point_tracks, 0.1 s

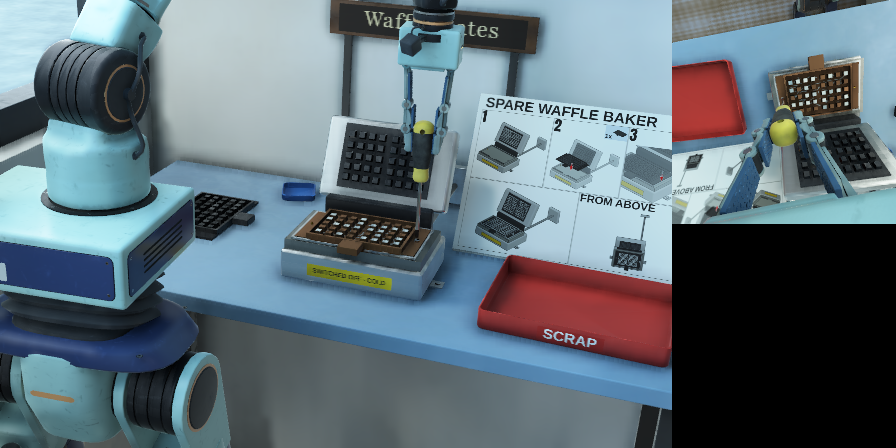R 142 -139 1525, -4 92 38, -97 -13 20, 31. Base. Camera 713, 4 -92 -39
0: (428.6, 64.4, 1.479)
1: (438.1, 139.1, 1.520)
2: (407.2, 135.7, 1.530)
base: (0.000, 0.000, 0.000)

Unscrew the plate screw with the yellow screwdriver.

0: (428.4, 66.9, 1.480)
1: (435.1, 141.1, 1.522)
2: (410.0, 138.4, 1.530)
